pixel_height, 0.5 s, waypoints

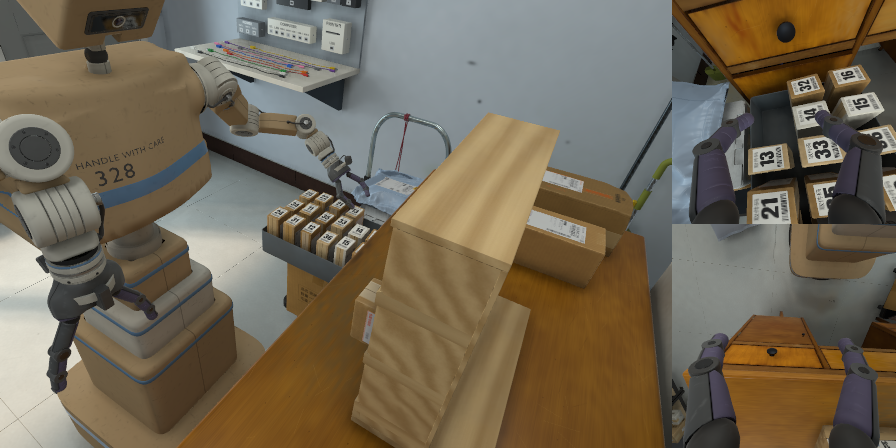R -291 509 372, 0 100 0, 50 0 87, 126, tips 0 -74 146, 0 74 147. L 140 710 1154, 66 62 -43, -61 10 -79, 72, tips 0 45 146, 0 -44 147. Base. Camera 915, 5 58 81, 100 -8 0

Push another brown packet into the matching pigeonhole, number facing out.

R108343406500500500500t500500500i500500500 L355196177499486518501t500500500i500500500 B500500500
